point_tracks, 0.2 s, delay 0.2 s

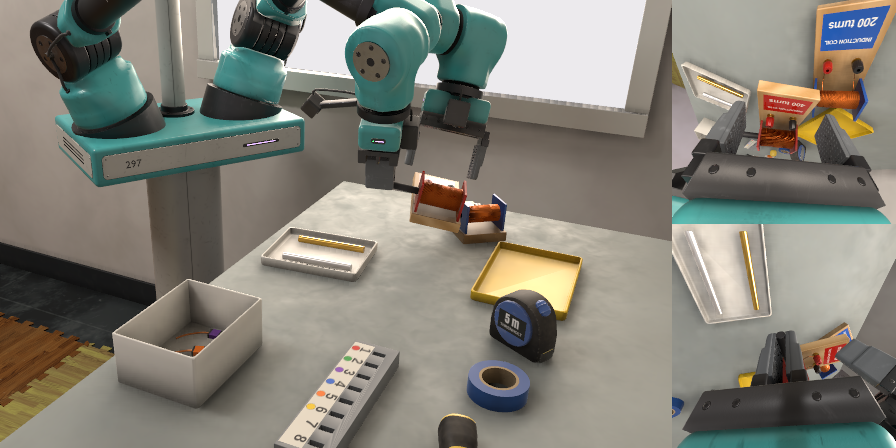R 62 -66 981, 0 79 62, 17 -61 78, 8. L 158 -90 1051, -22 97 10, 97 22 -2, 86. Camera 450, 3 -91 -41
0: (382.9, 98.9, 0.907)
1: (378.1, 181.4, 0.970)
2: (380.6, 170.2, 0.992)
10: (459.7, 84.1, 1.039)
11: (475.2, 171.2, 1.050)
12: (406.1, 155.5, 1.052)

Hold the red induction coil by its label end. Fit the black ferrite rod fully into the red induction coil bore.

0: (382.7, 98.3, 0.906)
1: (378.8, 179.3, 0.972)
2: (380.5, 171.3, 0.988)
10: (461.4, 85.0, 1.038)
11: (476.4, 172.1, 1.050)
12: (407.4, 156.2, 1.052)
